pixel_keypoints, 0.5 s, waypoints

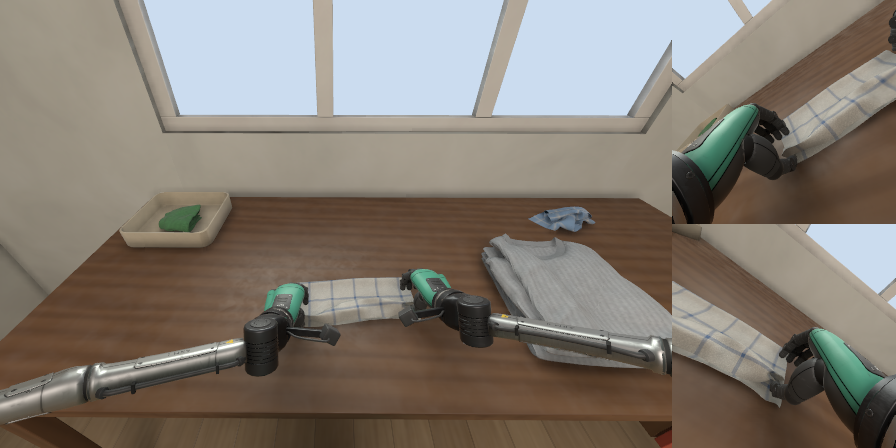R 173 177 660, -14 55 82, -9 -83 55, 42, tips 15 19 124, 21 75 125, 4 75 125, -13 75 122, -27 78 109. L -78 201 631, 10 55 83, 0 83 -55, 36, tips 15 -22 124, 21 -72 125, 4 -72 125, -13 -73 122, -28 -75 109. Base. Head 0 32. Camera 1368, 0 -81 -59

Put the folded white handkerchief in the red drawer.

R597567457577617466571583461t500500500i500499500m500500500r500500500l500500500 L450591455462637465464604460t500500500i500500500m500500500r500500500l500500500 B500500500
